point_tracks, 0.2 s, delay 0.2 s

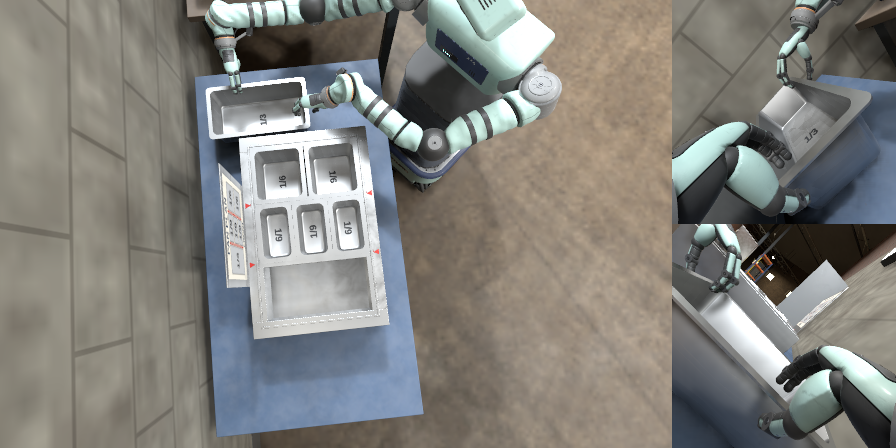R -315 -448 1325, 6 56 83, 11 82 -56, 36, tips 13 15 104, 18 64 106, 3 64 105. L -95 -363 1312, -21 16 97, 97 -9 22, 37, tips 13 -15 104, 18 -64 105, 3 -64 105. Base. Camera 1349, 0 -14 -99
0: (227.7, 51.3, 1.225)
1: (238.2, 79.5, 1.340)
2: (237.8, 90.4, 1.309)
3: (0.013, 0.015, 0.104)
4: (0.018, 0.064, 0.106)
5: (0.003, 0.064, 0.105)
10: (311.2, 92.4, 1.196)
11: (314.2, 109.5, 1.318)
12: (296.8, 110.1, 1.305)
13: (0.013, -0.015, 0.104)
14: (0.018, -0.064, 0.105)
15: (0.003, -0.064, 0.105)
base: (0.000, 0.000, 0.000)

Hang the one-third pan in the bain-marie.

0: (229.3, 56.0, 1.238)
1: (239.4, 85.0, 1.348)
2: (239.2, 92.9, 1.325)
3: (0.013, 0.022, 0.104)
4: (0.018, 0.055, 0.106)
5: (0.003, 0.055, 0.105)
10: (309.2, 94.7, 1.209)
11: (310.1, 111.6, 1.330)
12: (297.3, 112.0, 1.320)
13: (0.013, -0.022, 0.104)
14: (0.018, -0.057, 0.105)
15: (0.004, -0.055, 0.105)
